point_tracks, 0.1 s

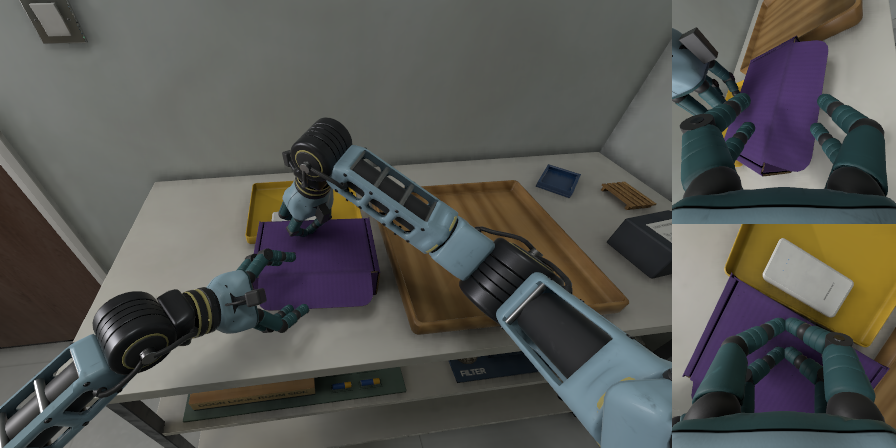R -67 -1 631, -22 47 86, 83 -38 41, 0, tips 19 -5 130, 19 8 130, -19 7 130, -19 -6 130. L -79 100 517, 66 -9 75, 25 96 -11, 69, tips 19 42 131, 19 -43 131, -19 -43 131, -19 40 131. Base. Head -16 42. Camera 520, 0 -74 -68
0: (310.3, 188.9, 0.529)
1: (297.0, 224.3, 0.627)
2: (305.7, 220.6, 0.636)
3: (0.019, -0.005, 0.130)
4: (0.019, 0.008, 0.130)
5: (-0.019, 0.007, 0.130)
6: (-0.019, -0.006, 0.130)
10: (218.6, 304.8, 0.427)
11: (293.3, 311.2, 0.512)
12: (280.5, 258.0, 0.522)
13: (0.019, 0.042, 0.131)
14: (0.019, -0.043, 0.131)
15: (-0.019, -0.043, 0.131)
16: (-0.019, 0.040, 0.131)
base: (0.000, 0.000, 0.000)
head: (-0.281, 0.741)

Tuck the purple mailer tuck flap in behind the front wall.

0: (318.1, 192.2, 0.528)
1: (303.9, 227.1, 0.627)
2: (312.8, 223.3, 0.635)
3: (0.019, -0.003, 0.129)
4: (0.019, 0.004, 0.129)
5: (-0.019, 0.003, 0.129)
6: (-0.019, -0.004, 0.129)
10: (224.9, 306.4, 0.426)
11: (299.1, 313.3, 0.510)
12: (286.8, 259.6, 0.520)
15: (-0.019, -0.042, 0.131)
16: (-0.019, 0.044, 0.131)
base: (0.003, 0.000, 0.012)
head: (-0.280, 0.741)
